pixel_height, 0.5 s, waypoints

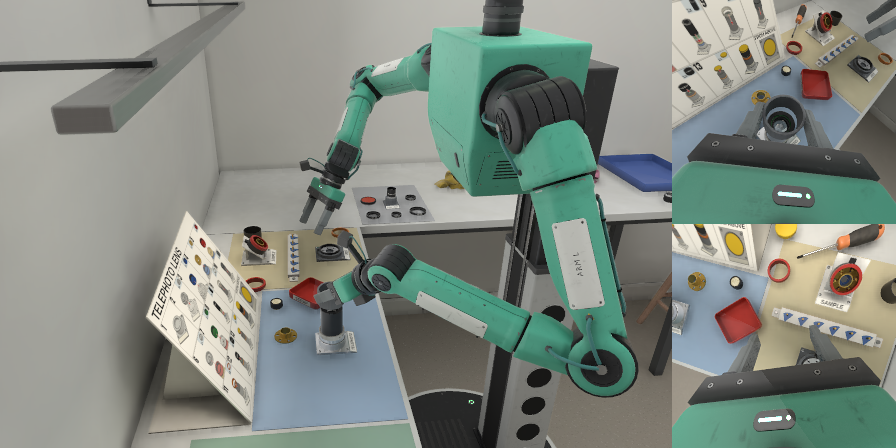R -76 632 1277, -43 86 -26, -51 0 86, 73. L -19 631 944, -56 61 56, 71 0 71, 58. Base. Camera 776, -1 44 90, 100 1 0

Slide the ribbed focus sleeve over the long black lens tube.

R310223144 L330295132500500500490 B500500500
